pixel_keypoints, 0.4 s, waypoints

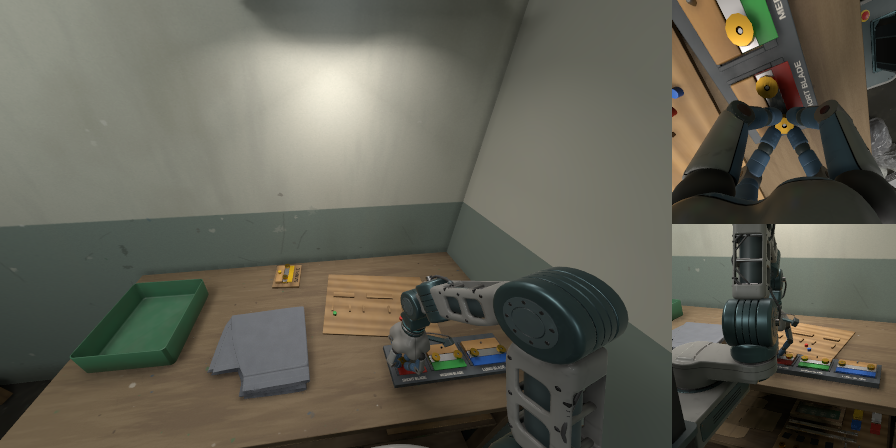R 206 415 687, 0 85 52, -87 26 -43, 17, tips 0 -17 157, 18 0 157, 0 19 157, -18 0 157. Base. Camera 770, 0 -85 -52

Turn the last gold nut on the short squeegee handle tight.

R572666500569702484562698517t500520488i472500482m500469480r531500480 B500500500
